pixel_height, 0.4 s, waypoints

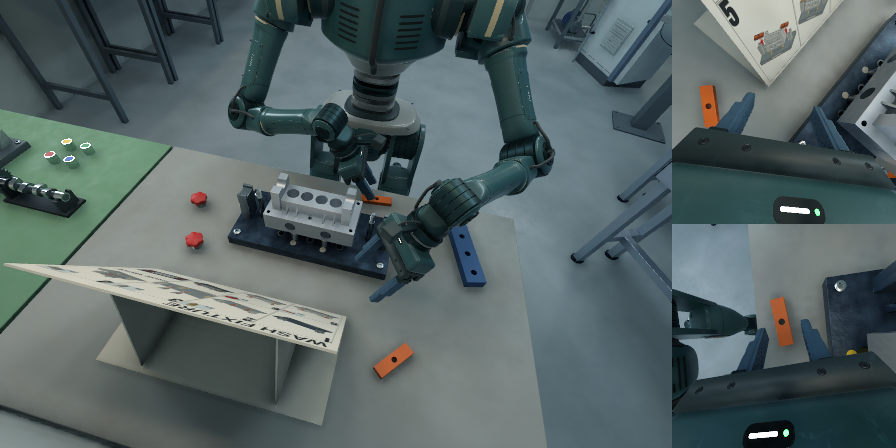R 121 564 575, 53 84 -7, -14 0 -99, 46. L 93 521 294, -53 83 -17, -26 3 96, 78. Base. Camera 618, 4 78 62, 100 -6 0

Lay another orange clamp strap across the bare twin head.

R376197016500496501500 L369276096 B500500500
